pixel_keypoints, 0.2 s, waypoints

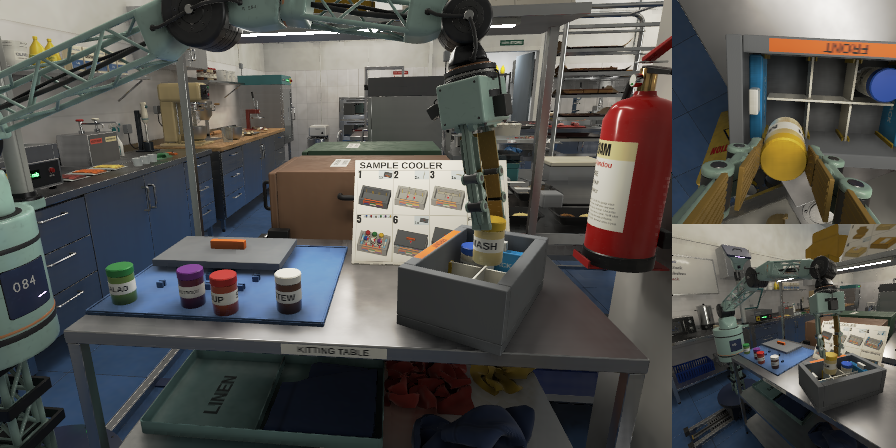R 283 -21 810, 18 97 15, 65 -23 73, 53. Base. Camera 1302, -2 -96 -28

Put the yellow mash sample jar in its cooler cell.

R641406509643506512656495504 B500500500
